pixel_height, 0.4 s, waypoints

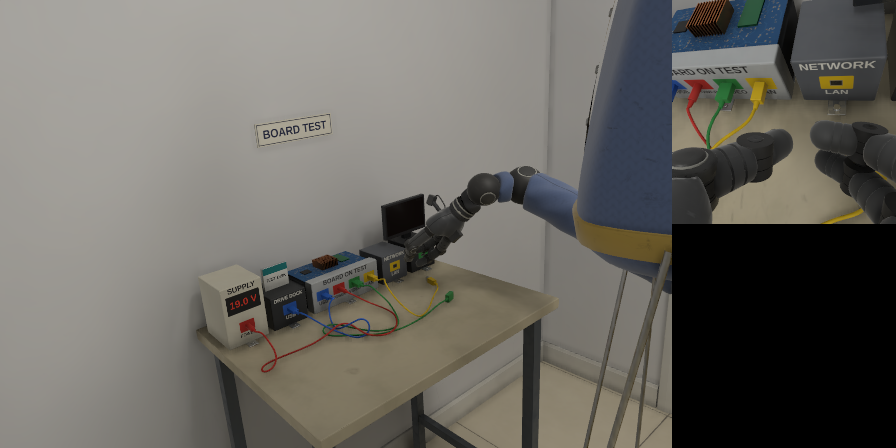R 152 478 1232, -64 70 33, 68 31 66, 14, tips 0 -5 173, 15 27 160, -15 36 178. Base. Camera 585, -3 29 96, 100 10 0

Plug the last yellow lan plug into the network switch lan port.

R425265080529505448500t500500501i500500500m500500500 B500500500
